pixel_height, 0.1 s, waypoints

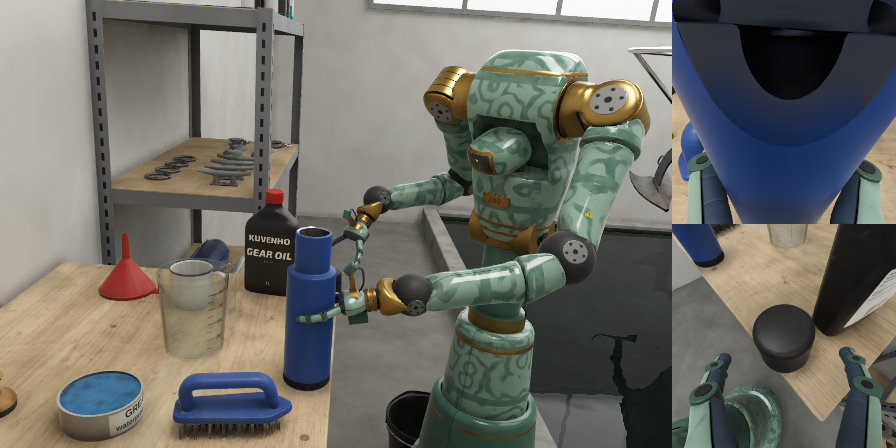R 32 439 1153, -49 64 -59, -77 0 64, 83, tips 0 -48 96, 0 49 96. L -27 392 805, -98 17 -3, -4 0 100, 62, tips 0 37 97, 0 -36 97. Camera 520, 2 30 95, 100 -6 0

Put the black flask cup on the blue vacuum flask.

R328272055500499500499t500500500i500500500 L302307127500501500486t500467496i500553475
